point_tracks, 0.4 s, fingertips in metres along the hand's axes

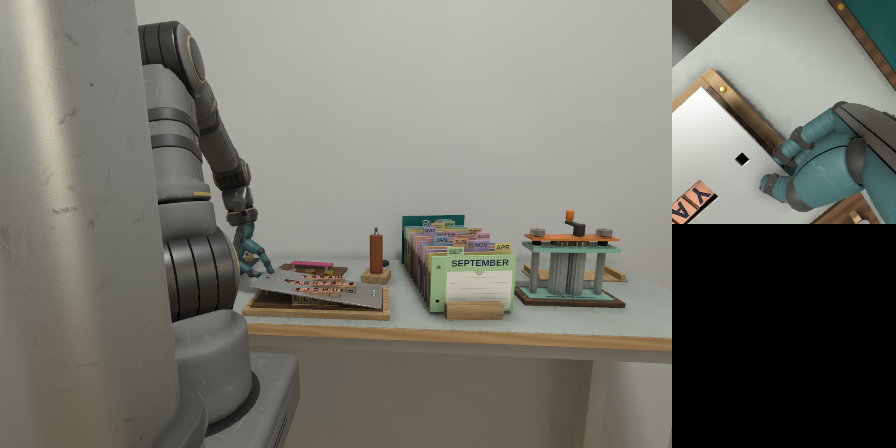R -146 103 769, 75 67 3, -66 72 22, 1, tips 13 32 104, 18 45 105, 3 45 106. Base. Camera 292, -2 -98 -18
0: (223.2, 233.9, 0.765)
1: (269.1, 268.2, 0.766)
2: (263.1, 275.0, 0.771)
3 thumb: (0.013, 0.032, 0.104)
4 index: (0.018, 0.045, 0.105)
5 middle: (0.003, 0.045, 0.106)
base: (0.000, 0.000, 0.000)

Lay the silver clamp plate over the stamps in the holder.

0: (222.3, 234.5, 0.763)
1: (268.1, 269.1, 0.765)
2: (262.3, 275.6, 0.769)
3 thumb: (0.014, 0.040, 0.101)
4 index: (0.017, 0.041, 0.103)
5 middle: (0.004, 0.042, 0.103)
